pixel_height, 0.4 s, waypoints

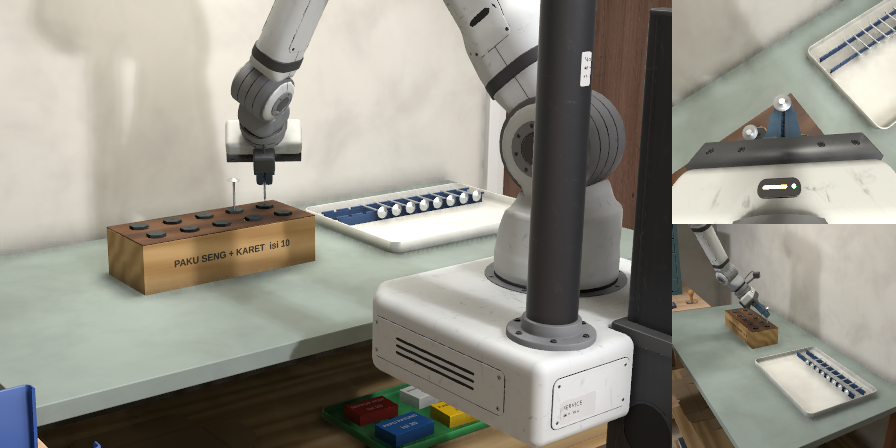R -111 380 1706, -4 71 71, 100 0 7, 2. Base. Camera 506, 0 26 97, 100 0 0

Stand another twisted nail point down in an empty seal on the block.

R279174134499500500498 B500500500
